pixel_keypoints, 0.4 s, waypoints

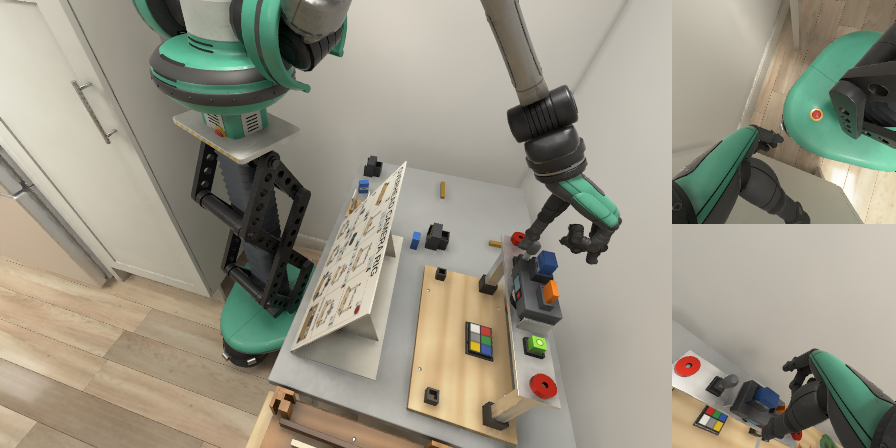R 356 41 487, -7 84 53, 93 25 -26, 57, tips 15 0 126, 20 97 127, 5 45 96, -10 40 66, -22 39 59. L -410 -28 1363, -48 85 22, -63 -16 -76, 96, tips 15 12 123, 21 -106 124, 4 -106 125, -13 -107 122, -28 -104 102. Base. Camera 1484, 3 -70 -72

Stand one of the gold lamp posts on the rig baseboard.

R760434500690525504753548497t501488497i496509496m501498479r500500500l500500500 L419454500t500500500i500500500m500500500 B500500500
